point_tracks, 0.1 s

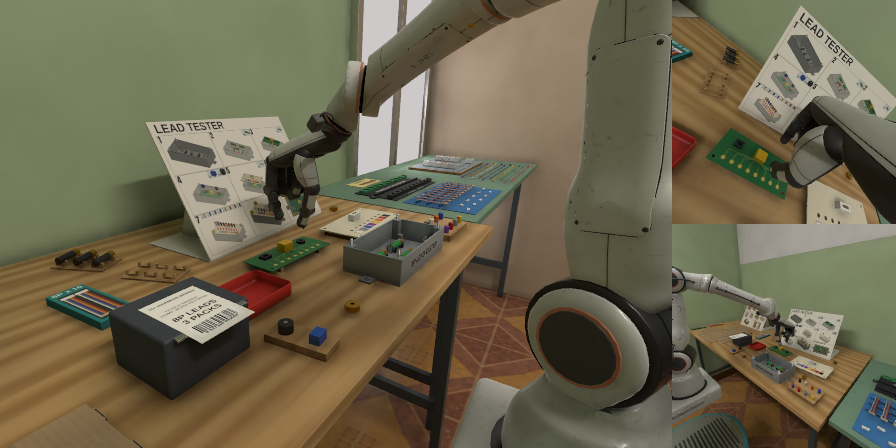R -95 -18 806, -8 94 34, -83 -25 50, 23, tips 21 35 177, 21 98 178, 9 62 106, -14 57 94, -30 55 85. Base. Camera 317, 2 -95 -31
0: (291.7, 156.8, 0.766)
1: (297.5, 216.9, 0.796)
2: (281.6, 212.0, 0.817)
3: (0.021, 0.035, 0.177)
4: (0.021, 0.098, 0.178)
5: (0.009, 0.062, 0.106)
6: (-0.014, 0.057, 0.094)
7: (-0.030, 0.055, 0.085)
base: (0.000, 0.000, 0.000)

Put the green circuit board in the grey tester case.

0: (289.9, 161.6, 0.763)
1: (295.9, 221.8, 0.792)
2: (279.9, 216.7, 0.814)
3: (0.021, 0.036, 0.177)
5: (0.009, 0.061, 0.105)
7: (-0.030, 0.056, 0.084)
